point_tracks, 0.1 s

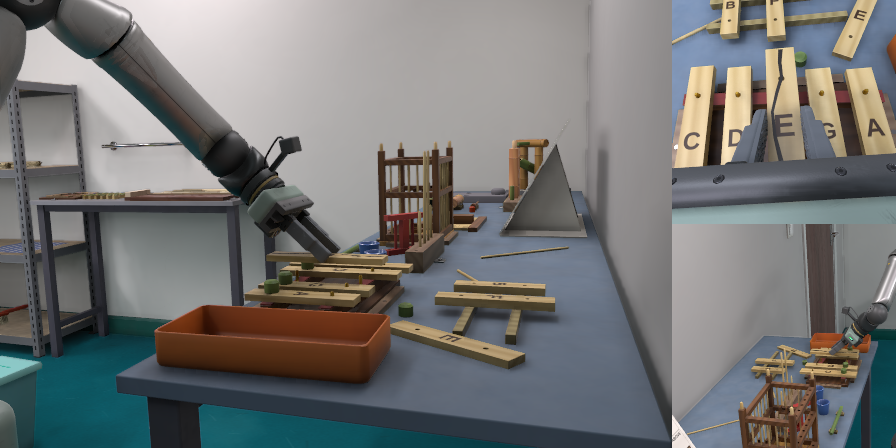R -15 40 934, 72 68 -16, -34 13 -93, 31. Camera 1072, -3 -99 -14
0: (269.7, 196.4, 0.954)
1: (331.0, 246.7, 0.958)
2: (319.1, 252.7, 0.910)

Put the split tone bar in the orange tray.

0: (261.1, 187.9, 0.920)
1: (320.9, 241.8, 0.910)
2: (316.0, 244.0, 0.892)
